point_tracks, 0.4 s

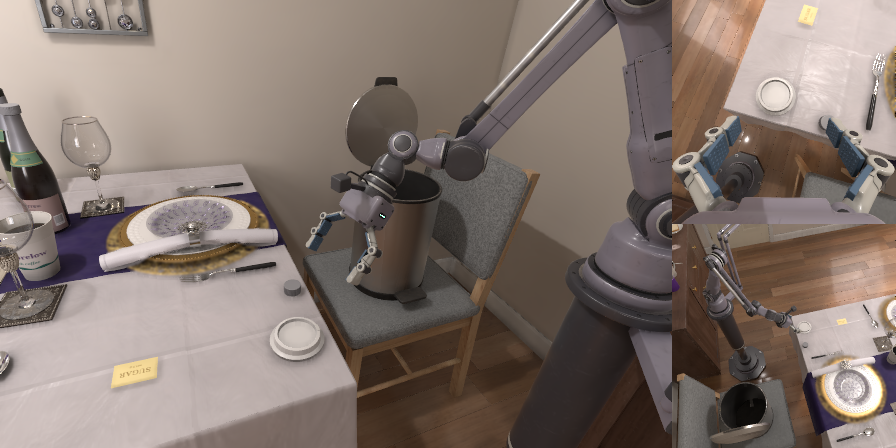R -11 71 653, -53 84 6, -60 -43 67, 106. Camera 504, 6 -87 -49
0: (365.7, 205.5, 0.646)
1: (351.4, 283.7, 0.611)
2: (308.3, 247.1, 0.696)

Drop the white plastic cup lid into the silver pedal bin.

0: (340.9, 246.6, 0.645)
1: (327.1, 327.6, 0.605)
2: (282.8, 286.8, 0.686)
